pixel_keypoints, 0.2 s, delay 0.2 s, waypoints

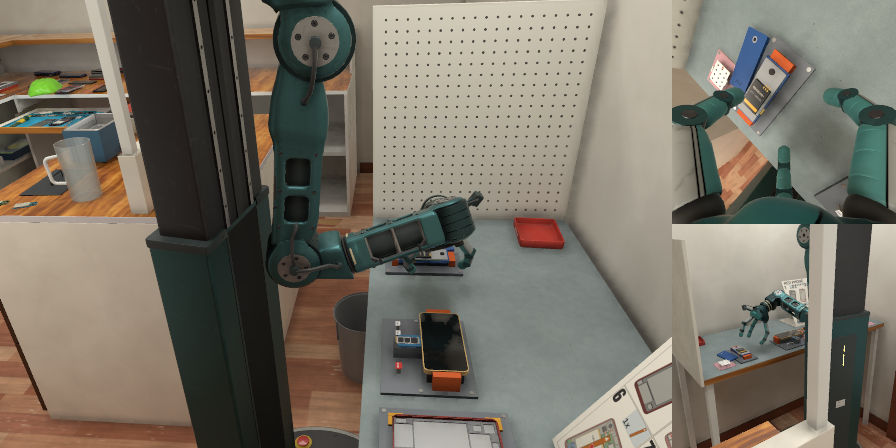R 207 61 1059, 9 55 83, 4 83 -55, 102, tips 0 -60 153, 51 30 152, -51 30 152. Base. Camera 629, -4 -88 -47

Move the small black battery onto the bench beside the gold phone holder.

R597484519590509510602568510t500503499i489494500m511494500 B501500500
